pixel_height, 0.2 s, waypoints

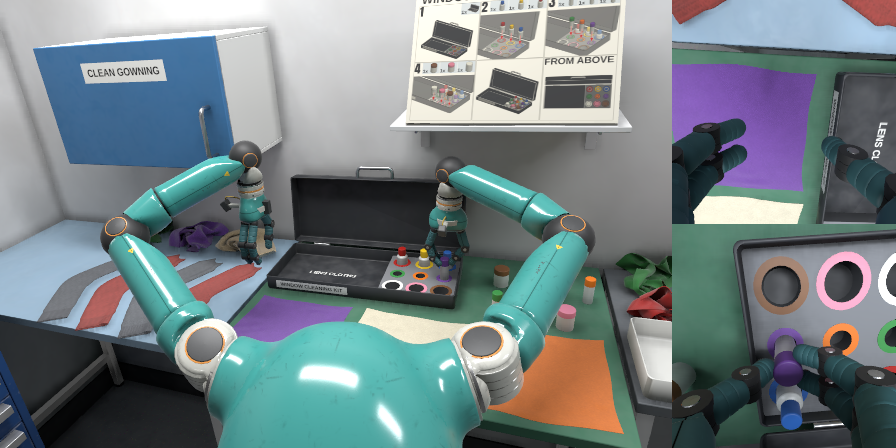R 228 613 1078, -3 100 3, -94 -4 34, 13, tips 0 -15 145, 12 15 146, -12 16 147. L -224 530 1037, 0 100 0, 33 0 94, 59, tips 0 39 145, 12 -38 147, -12 -37 146. Base. Camera 698, -3 42 91, 100 8 0

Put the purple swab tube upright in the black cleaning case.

R445261077500500500487t500509497i500493497m500493498 L260250168500500500501t500500500i500500500m500500500
